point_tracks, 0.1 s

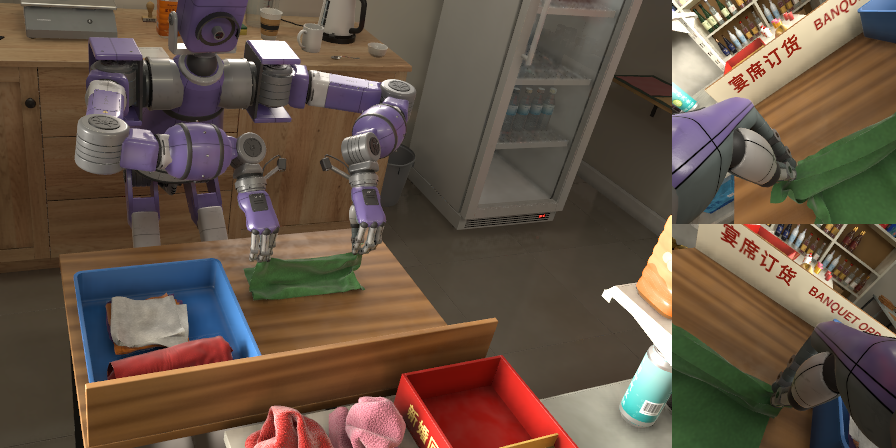R -151 66 1471, -8 88 48, 39 47 -79, 0, tips 15 38 126, 20 51 126, 4 48 126, -13 47 122. L 47 54 1546, -18 88 44, -37 -47 80, 0, tips 15 -41 125, 20 -49 125, 4 -49 126, -13 -47 122. Base. Camera 927, 16 -84 -52
0: (265.7, 203.8, 1.414)
1: (262.4, 251.7, 1.479)
2: (265.3, 256.5, 1.463)
3: (0.015, 0.038, 0.126)
4: (0.020, 0.051, 0.126)
5: (0.004, 0.048, 0.126)
6: (-0.013, 0.047, 0.122)
10: (366.4, 199.1, 1.494)
11: (354.1, 245.2, 1.554)
12: (357.7, 249.6, 1.538)
13: (0.015, -0.041, 0.125)
14: (0.020, -0.049, 0.125)
15: (0.004, -0.049, 0.126)
16: (-0.013, -0.047, 0.122)
base: (0.000, 0.000, 0.000)

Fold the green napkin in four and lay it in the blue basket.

0: (263.3, 204.2, 1.431)
1: (260.2, 251.9, 1.495)
2: (263.0, 256.6, 1.479)
3: (0.016, 0.059, 0.119)
4: (0.020, 0.041, 0.122)
5: (0.005, 0.042, 0.123)
10: (363.2, 199.9, 1.509)
11: (351.5, 246.0, 1.568)
12: (354.9, 250.4, 1.552)
13: (0.016, -0.059, 0.118)
14: (0.020, -0.041, 0.121)
15: (0.005, -0.042, 0.123)
